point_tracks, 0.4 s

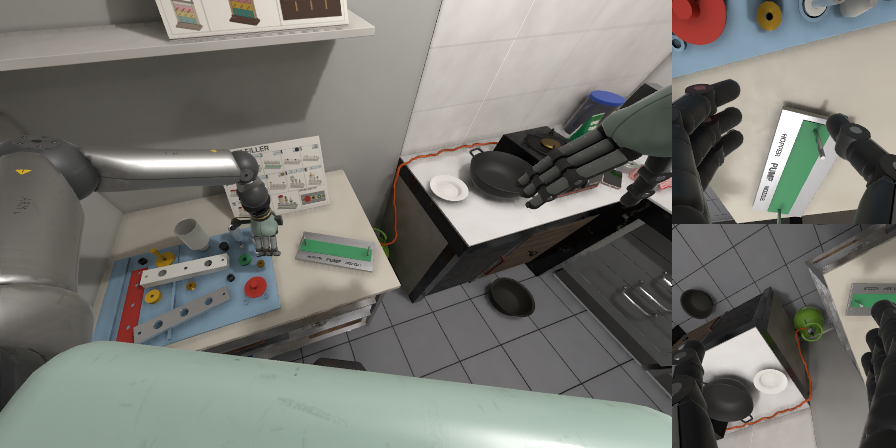R 377 -47 343, 0 60 80, -99 -8 6, 126, tips 0 -75 145, 23 74 147, 0 74 147, -23 74 147. L -215 59 765, 0 60 80, 0 -80 60, 68, tips 0 44 144, 23 -42 147, 0 -42 146, -23 -42 146. Base. Camera 1607, 0 -60 -80
0: (676.3, 114.8, 0.247)
1: (632.0, 195.6, 0.339)
2: (530.9, 188.5, 0.348)
3: (0.000, -0.075, 0.145)
4: (0.023, 0.074, 0.147)
5: (0.000, 0.074, 0.147)
6: (-0.023, 0.074, 0.147)
10: (263.0, 218.7, 0.669)
11: (274.2, 229.8, 0.791)
12: (269.9, 251.6, 0.738)
13: (0.000, 0.044, 0.144)
14: (0.023, -0.042, 0.147)
15: (0.000, -0.042, 0.146)
16: (-0.023, -0.042, 0.146)
base: (0.000, 0.000, 0.000)

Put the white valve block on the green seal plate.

0: (676.0, 114.7, 0.247)
1: (631.8, 195.5, 0.339)
2: (530.7, 188.5, 0.348)
10: (227.5, 219.8, 0.647)
11: (243.7, 231.0, 0.769)
12: (239.3, 253.6, 0.717)
16: (-0.023, -0.042, 0.147)
